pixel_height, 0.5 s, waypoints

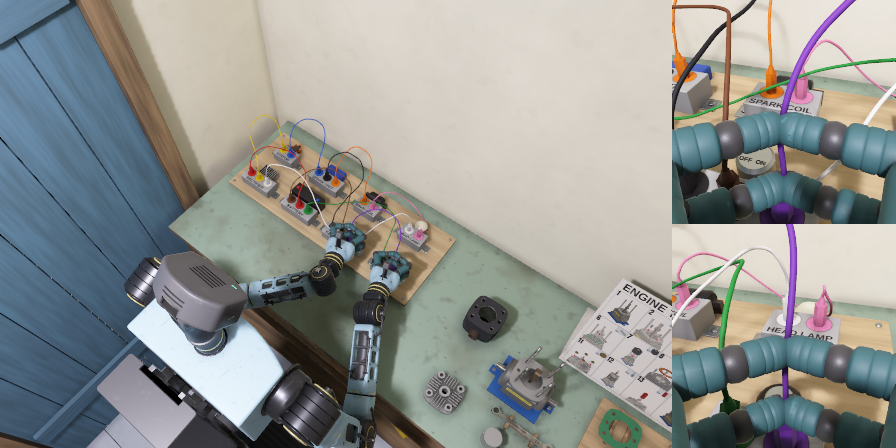R 132 1305 699, 38 21 90, 92 0 -39, 0, tips 19 -4 109, 19 7 109, -19 5 110, -19 -5 110. L 10 1305 794, 39 21 90, 92 -1 -40, 0, tips 19 4 109, 19 -6 109, -19 -5 110, -19 4 110. Base. Camera 1408, -3 85 53, 100 3 0

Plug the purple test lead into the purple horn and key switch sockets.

R395252106500500500500t500516483i500476473m500476471r500523472 L352225107500500501500t500483481i500525468m500525467r500475467 B500500500
